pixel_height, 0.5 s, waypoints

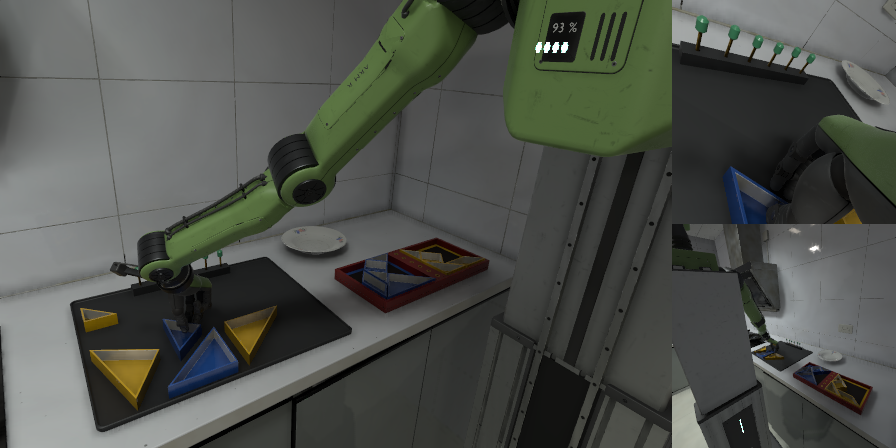R -278 520 732, -1 100 -4, 18 4 98, 13, tips 15 33 125, 24 61 126, 6 61 125, -10 40 66. Base. Camera 550, 2 36 93, 100 -6 0

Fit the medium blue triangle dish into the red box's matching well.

R188322030500500500488t500506500i500493500m500494500r500500500 B500500500
